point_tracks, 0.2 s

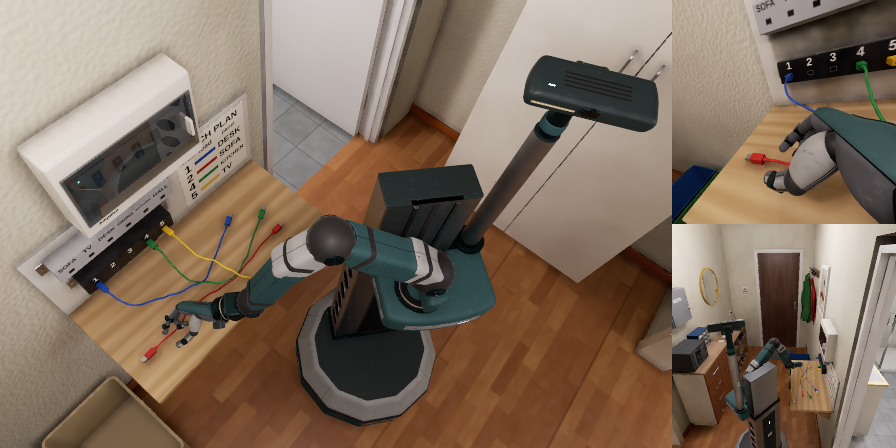R -419 289 1313, -58 80 16, -76 -60 23, 21, tips 15 22 124, 15 72 126, 6 43 74. Base. Camera 1373, 11 -48 -87
0: (197.1, 299.1, 1.294)
1: (177.7, 340.3, 1.309)
2: (166.9, 330.1, 1.318)
3: (0.015, 0.022, 0.124)
4: (0.015, 0.072, 0.126)
5: (0.006, 0.043, 0.074)
base: (0.000, 0.000, 0.000)

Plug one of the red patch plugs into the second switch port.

0: (186.1, 304.3, 1.294)
1: (167.3, 345.7, 1.309)
2: (156.4, 335.5, 1.319)
4: (0.015, 0.071, 0.126)
